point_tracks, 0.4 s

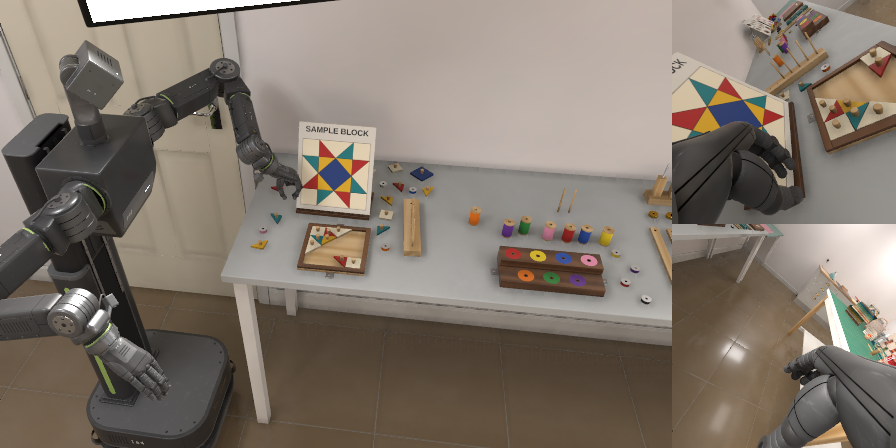R -380 309 1154, 1 76 65, 93 23 -27, 81, tips 13 -10 103, 18 89 104, 3 90 105, -11 90 102, -24 88 86. L -144 -88 1801, 2 76 65, -98 15 -15, 17, tips 13 -24 105, 20 -54 105, 5 -54 106, -8 -34 55, -18 -33 50. Base. Camera 1200, -1 -76 -65
0: (129.2, 340.7, 1.076)
1: (122.4, 371.1, 1.168)
2: (165.2, 386.3, 1.140)
3: (0.013, -0.010, 0.103)
4: (0.018, 0.089, 0.104)
5: (0.003, 0.090, 0.105)
6: (-0.011, 0.090, 0.102)
7: (-0.024, 0.088, 0.086)
10: (285.7, 162.6, 1.724)
11: (282.7, 195.6, 1.799)
12: (294.5, 193.9, 1.804)
13: (0.013, -0.024, 0.105)
14: (0.020, -0.054, 0.105)
15: (0.005, -0.054, 0.106)
16: (-0.008, -0.034, 0.055)
17: (-0.018, -0.033, 0.050)
base: (0.000, 0.000, 0.000)

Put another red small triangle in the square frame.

0: (129.2, 340.3, 1.076)
1: (122.4, 370.9, 1.168)
2: (165.2, 386.0, 1.140)
10: (271.5, 146.8, 1.807)
11: (269.1, 179.0, 1.882)
12: (280.4, 177.3, 1.888)
14: (0.020, -0.055, 0.105)
